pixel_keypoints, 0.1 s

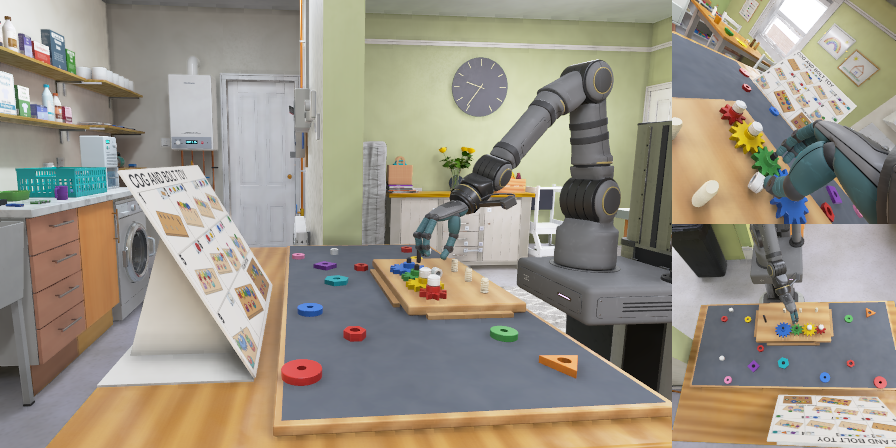R 195 56 881, -21 98 -1, -90 -20 -39, 29, tips 13 18 104, 18 60 105, 3 60 105. Base. Camera 265, 1 -99 -14

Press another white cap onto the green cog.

R615454506610545503591538501t500500500i500500500m500500501
